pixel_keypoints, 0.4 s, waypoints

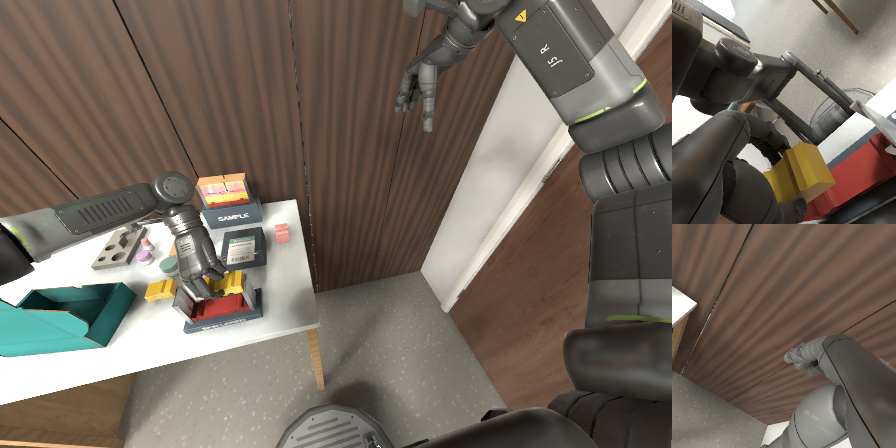R 161 -226 467, 0 73 68, -24 -66 71, 96, tips 15 -12 123, 21 106 124, 4 106 125, -13 107 122, -28 104 102. L -277 137 524, 26 66 71, -25 -66 71, 38, tips 15 -20 124, 24 -73 125, 6 -73 125, -10 -43 56, -22 -42 51. Base. Camera 1436, 0 -73 -68

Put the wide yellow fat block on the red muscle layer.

R592227501590352501563325501 L354561566389589544387612566t502477494i499512497m499511497r500500500l501500501 B500500500
